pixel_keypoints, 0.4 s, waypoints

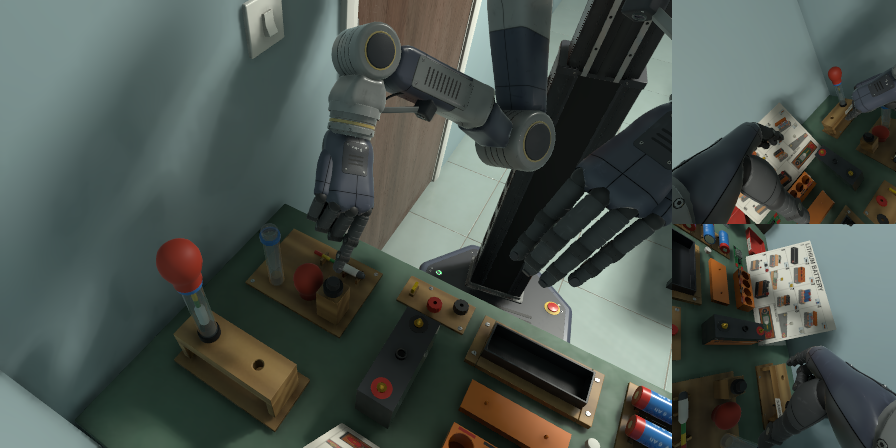R -6 10 644, -36 65 67, 17 75 -64, 72, tips 15 -12 123, 15 106 124, 6 43 74, -10 40 66, -21 39 60. L 219 6 448, -17 62 77, 79 -38 48, 96, tips 15 12 123, 21 -106 124, 4 -106 125, -13 -107 122, -28 -104 102. Base. Camera 1524, 1 -65 -76

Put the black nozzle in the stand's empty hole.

R536423496494483492507555496t500500500i500500500m500500500r500500500l500500500 B500500500
